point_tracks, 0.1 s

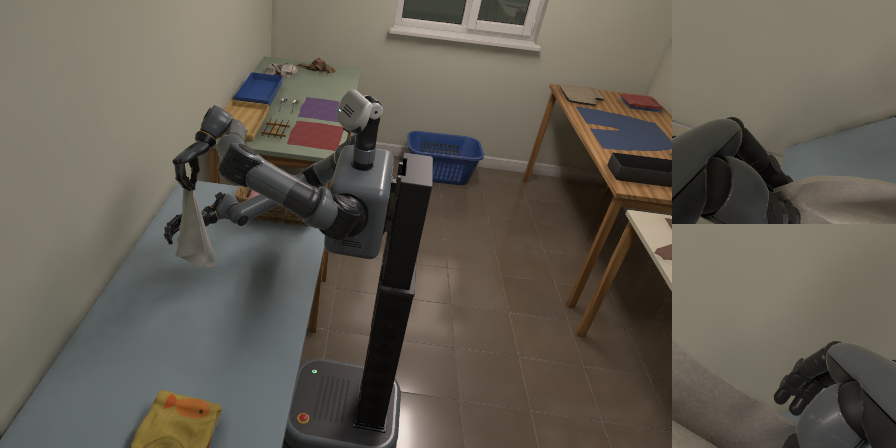R -529 43 1825, -20 71 -67, -98 -17 11, 44, tips 17 16 124, 26 77 125, 6 77 125, -15 77 121. L -453 -119 1676, 4 98 22, 80 -16 58, 0, tips 15 -37 125, 24 -49 124, 6 -50 125, -13 -48 121. Base. Camera 2098, 9 -82 -57
0: (190.5, 210.9, 1.905)
1: (185.9, 237.6, 1.821)
2: (167.8, 234.3, 1.828)
3: (0.017, 0.016, 0.124)
4: (0.026, 0.077, 0.125)
5: (0.006, 0.077, 0.125)
6: (-0.015, 0.077, 0.121)
10: (183.7, 145.1, 1.650)
11: (190.8, 184.0, 1.681)
12: (184.6, 184.8, 1.670)
13: (0.015, -0.037, 0.125)
14: (0.024, -0.049, 0.124)
15: (0.006, -0.050, 0.125)
16: (-0.013, -0.048, 0.121)
base: (0.000, 0.000, 0.000)

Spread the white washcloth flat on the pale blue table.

0: (190.5, 210.9, 1.905)
1: (185.9, 237.6, 1.821)
2: (167.8, 234.2, 1.828)
4: (0.026, 0.076, 0.125)
5: (0.006, 0.077, 0.124)
10: (183.7, 145.1, 1.650)
11: (190.9, 184.0, 1.681)
12: (184.7, 184.8, 1.670)
13: (0.021, -0.071, 0.109)
14: (0.022, -0.031, 0.116)
15: (0.006, -0.041, 0.121)
